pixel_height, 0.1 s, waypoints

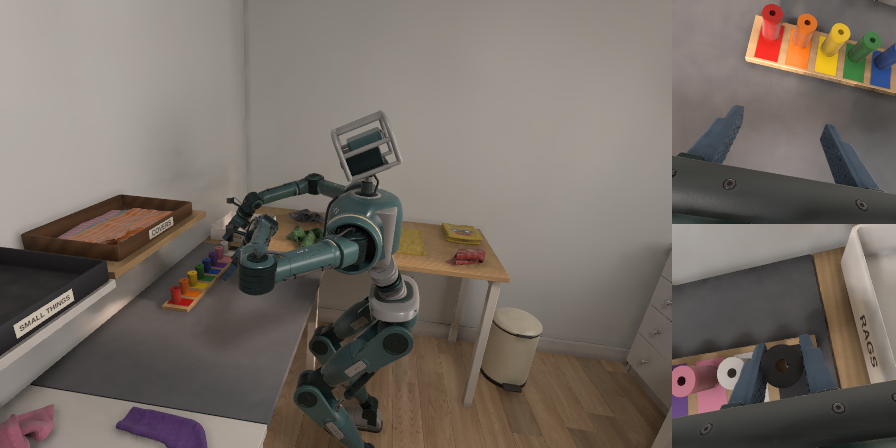R -436 659 1538, -58 81 5, 10 1 99, 31. L -306 600 1109, -57 82 8, 14 0 99, 79. Base. Camera 732, 2 35 94, 100 -6 0

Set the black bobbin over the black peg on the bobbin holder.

R227237058500500500497 L230269133500502499500 B500500500
